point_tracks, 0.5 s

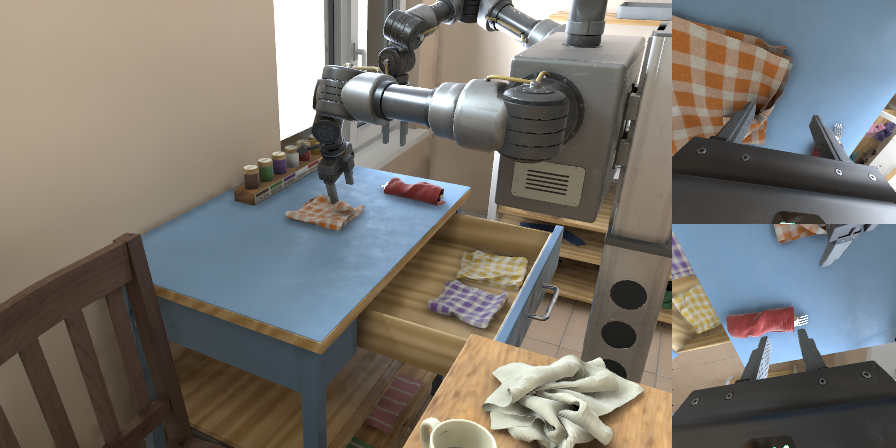R 156 -224 1562, 1 90 43, -87 -20 45, 38. L 16 -91 1559, 17 73 66, 46 -65 60, 76. Base. Camera 1385, -1 -90 -43
0: (394.8, 94.3, 1.510)
1: (403.4, 140.6, 1.549)
2: (383.5, 137.5, 1.575)
10: (333.3, 152.6, 1.480)
11: (349.2, 178.1, 1.588)
12: (332.7, 200.4, 1.531)
base: (0.000, 0.000, 0.000)

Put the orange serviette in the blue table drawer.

0: (394.7, 94.3, 1.510)
1: (403.3, 140.6, 1.549)
2: (383.5, 137.6, 1.575)
10: (338.1, 141.5, 1.491)
11: (353.6, 167.5, 1.598)
12: (338.5, 188.3, 1.545)
